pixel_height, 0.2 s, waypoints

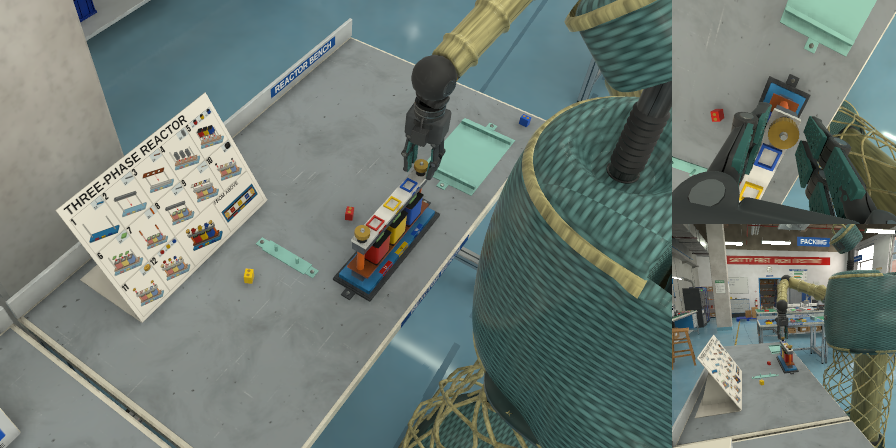R 191 1073 1060, 0 100 0, 88 0 -47, 40. Base. Camera 1253, 0 77 64, 100 0 0

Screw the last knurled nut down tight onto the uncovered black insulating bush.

R421161182500484500500 B500500500
